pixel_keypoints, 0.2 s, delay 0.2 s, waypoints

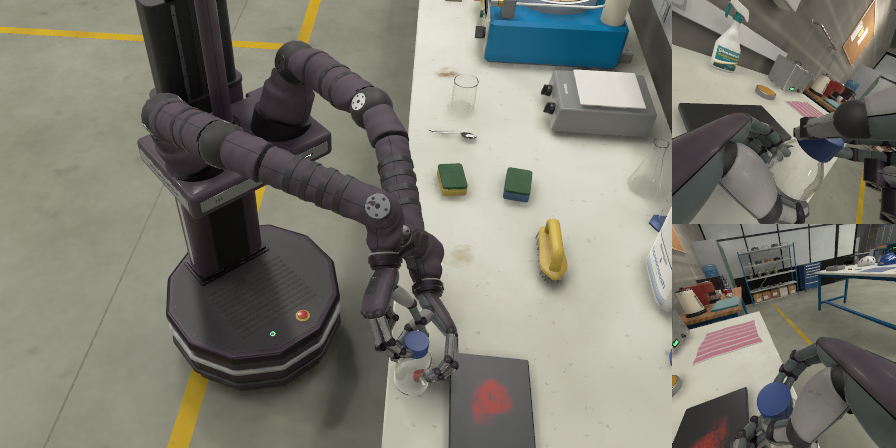R 145 225 1286, 53 83 17, -67 53 -51, 40, tips 15 11 140, 23 66 140, 6 65 141, -9 35 58, -23 35 52. L 153 278 1340, -52 83 -22, -82 -41 41, 62, tips 15 -3 140, 21 -79 141, 4 -80 141, -13 -79 136, -28 -75 121. Camera 1209, -1 -70 -71

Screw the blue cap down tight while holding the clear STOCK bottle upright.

R548592506584665497566684506t502519497i499490497m500489496r500502499l500500500 L606631500562697498591721502t500470496i499518496m500511497r500505499l500500500
